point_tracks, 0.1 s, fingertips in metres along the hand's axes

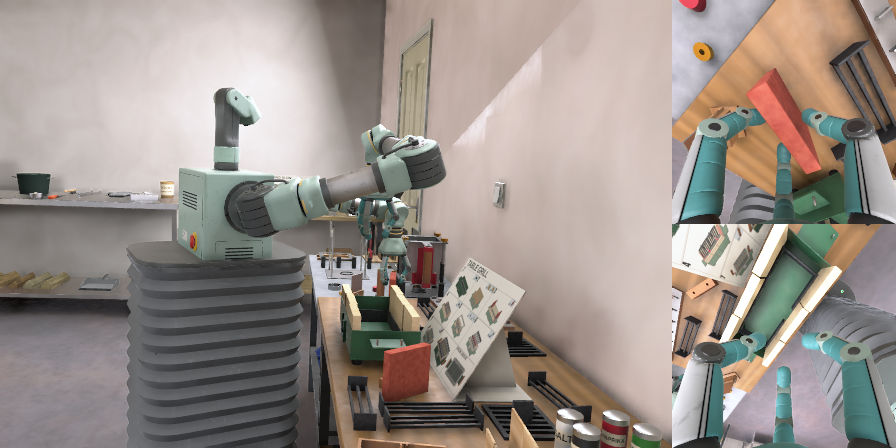R 98 24 1534, -5 99 13, -99 -3 -13, 47, tips 0 -32 147, 27 16 146, -27 15 146. L 188 191 1985, -4 99 13, 99 6 -12, 46, tips 0 32 147, 27 -15 146, -27 -16 146. Base. Camera 517, 4 -99 -12
0: (374.5, 186.6, 1.519)
1: (384.2, 232.3, 1.539)
2: (359.4, 231.5, 1.530)
3 thumb: (0.000, -0.032, 0.147)
4 index: (0.027, 0.016, 0.146)
5 middle: (-0.027, 0.015, 0.146)
10: (391.7, 244.2, 1.970)
11: (399.6, 279.5, 1.981)
12: (380.1, 278.2, 1.989)
13 thumb: (0.000, 0.032, 0.147)
14 index: (0.027, -0.015, 0.146)
15 middle: (-0.027, -0.016, 0.146)
base: (0.000, 0.000, 0.000)

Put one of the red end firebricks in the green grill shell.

0: (374.5, 186.6, 1.519)
1: (384.3, 232.3, 1.539)
2: (359.4, 231.5, 1.530)
10: (391.7, 244.3, 1.970)
11: (396.3, 279.3, 1.982)
12: (383.5, 278.4, 1.988)
13 thumb: (0.000, 0.019, 0.147)
14 index: (0.017, -0.009, 0.146)
15 middle: (-0.017, -0.010, 0.146)
